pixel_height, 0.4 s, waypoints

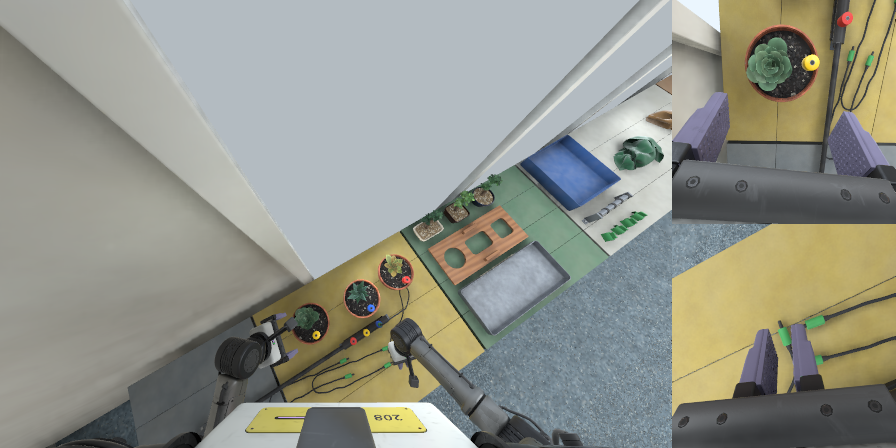R 237 919 -165, 10 81 -57, -97 -4 -23, 17. L -150 730 -64, 38 91 17, 39 1 -92, 94. Base. Head 0 69. Camera 1022, 0 93 36, 100 0 0

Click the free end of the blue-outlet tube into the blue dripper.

R400359077521476502500 L284334293 B500500500
